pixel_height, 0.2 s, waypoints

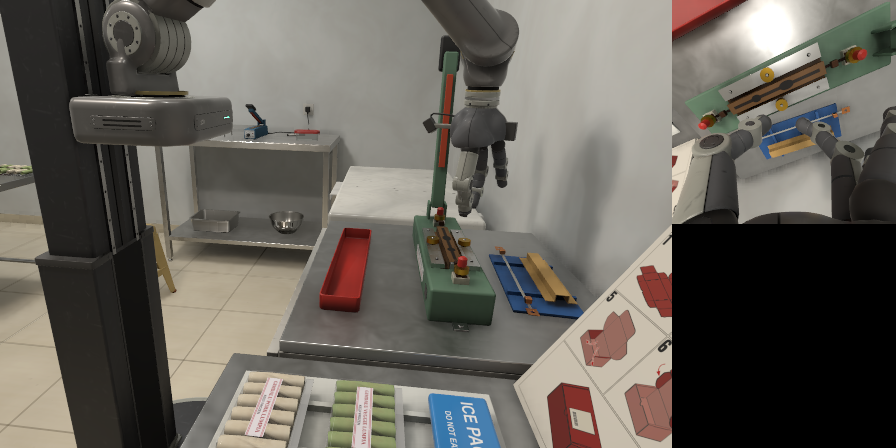R 264 203 775, 3 100 4, 55 -5 84, 33, tips 0 -29 176, 30 125 157, 0 27 178, -30 125 157. Base. Camera 366, 1 32 95, 100 -3 0

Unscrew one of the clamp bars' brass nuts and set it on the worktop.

R468210143500499500501t500500500i500500500m500500500r500500500 B500500500
